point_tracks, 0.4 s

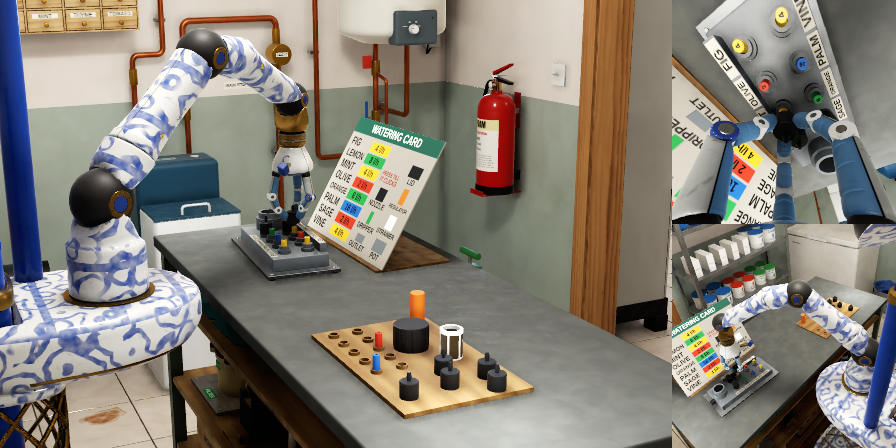R -94 -27 2163, 1 97 25, -76 -15 63, 22, tips 0 -17 146, 18 10 146, -17 10 146. Base. Camera 620, -2 -97 -25
0: (291.5, 157.7, 2.132)
1: (299.9, 212.4, 2.149)
2: (285.8, 209.6, 2.176)
3: (0.000, -0.017, 0.146)
4: (0.018, 0.010, 0.146)
5: (-0.017, 0.010, 0.146)
base: (0.000, 0.000, 0.000)

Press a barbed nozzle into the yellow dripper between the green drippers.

0: (292.2, 159.4, 2.131)
1: (298.1, 213.6, 2.153)
2: (288.9, 211.7, 2.170)
3: (0.000, -0.002, 0.138)
4: (-0.004, -0.001, 0.134)
5: (0.005, -0.001, 0.133)
